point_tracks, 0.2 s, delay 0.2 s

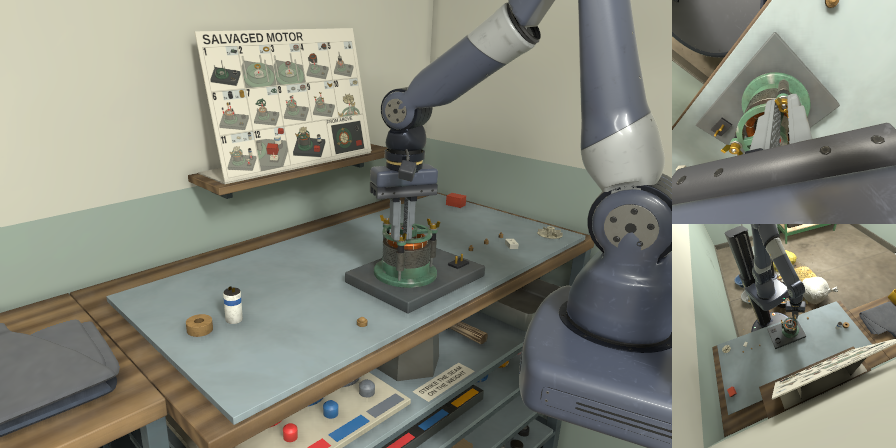R 120 15 1016, 0 94 34, -97 8 -22, 12. Base. Camera 514, 0 -94 -35
0: (403.2, 167.0, 0.975)
1: (408.7, 230.5, 1.019)
2: (392.1, 231.9, 1.012)
base: (0.000, 0.000, 0.000)

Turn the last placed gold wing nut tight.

0: (403.7, 166.9, 0.974)
1: (407.4, 232.7, 1.007)
2: (393.9, 229.2, 1.023)
